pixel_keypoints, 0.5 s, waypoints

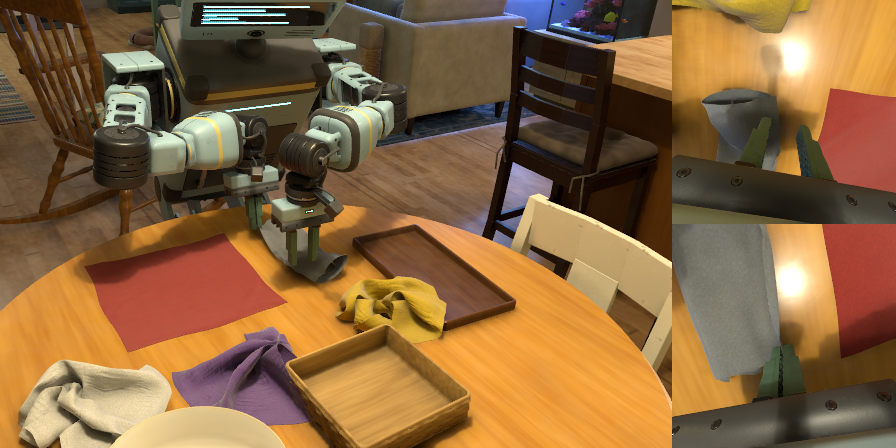R -180 -2 1477, 5 95 32, -86 20 -46, 2. L -66 62 1284, -4 89 45, -87 19 -46, 32. Base. Camera 717, 5 -88 -47

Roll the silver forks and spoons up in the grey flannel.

R414420500424496501413500499 L458461519445546520468538520 B500500500
